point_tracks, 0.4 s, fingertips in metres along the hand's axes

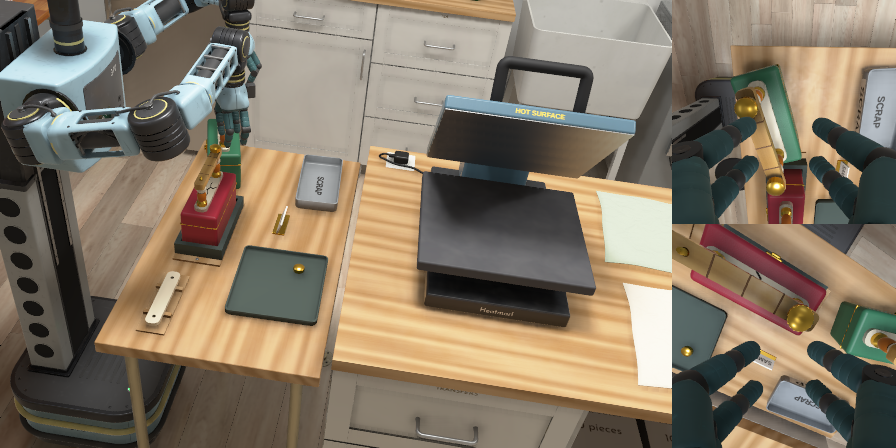R -239 -206 1610, -8 79 61, -37 -59 71, 36, tips 19 -26 131, 19 26 131, -19 27 131, -19 -26 131. L -254 -368 1794, -9 79 61, 99 15 -5, 44, tips 19 30 131, 19 -30 131, -19 -30 131, -19 30 131. Base. Camera 1090, 9 -78 -61
0: (230.6, 86.5, 1.537)
1: (234.8, 139.9, 1.590)
2: (228.2, 127.6, 1.630)
3 thumb: (0.019, -0.026, 0.131)
4 index: (0.019, 0.026, 0.131)
5 middle: (-0.019, 0.027, 0.131)
6 ring: (-0.019, -0.026, 0.131)
10: (236.2, 35.3, 1.720)
11: (248.4, 81.4, 1.792)
12: (224.0, 78.0, 1.795)
13 thumb: (0.019, 0.030, 0.131)
14 index: (0.019, -0.030, 0.131)
15 middle: (-0.019, -0.030, 0.131)
16 ring: (-0.019, 0.030, 0.131)
base: (0.000, 0.000, 0.000)

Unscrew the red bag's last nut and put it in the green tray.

0: (222.1, 95.6, 1.555)
1: (223.5, 148.3, 1.607)
2: (221.8, 135.6, 1.650)
5 middle: (-0.019, 0.026, 0.131)
10: (236.4, 35.4, 1.720)
11: (248.5, 81.4, 1.792)
12: (224.1, 78.1, 1.795)
16 ring: (-0.019, 0.031, 0.131)
